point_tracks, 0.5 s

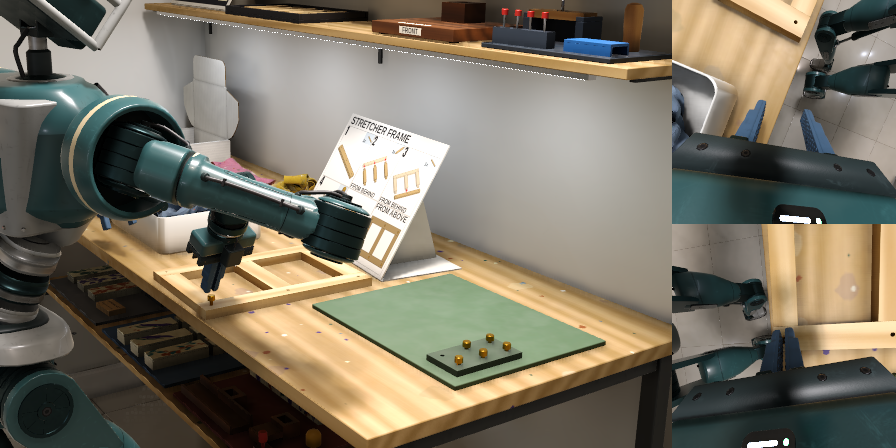R -226 108 1741, -28 78 55, 76 -17 63, 6. L -452 -5 2013, 28 96 -4, -73 18 -66, 50. Base. Camera 1445, 1 -96 -28
0: (223.9, 231.0, 1.675)
1: (203.2, 284.3, 1.733)
2: (215.1, 281.4, 1.749)
10: (102.2, 165.3, 2.018)
11: (103.0, 223.5, 1.990)
12: (132.4, 217.4, 2.036)
base: (0.000, 0.000, 0.000)

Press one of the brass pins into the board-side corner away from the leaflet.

0: (224.4, 240.7, 1.679)
1: (203.1, 293.7, 1.736)
2: (216.1, 290.4, 1.754)
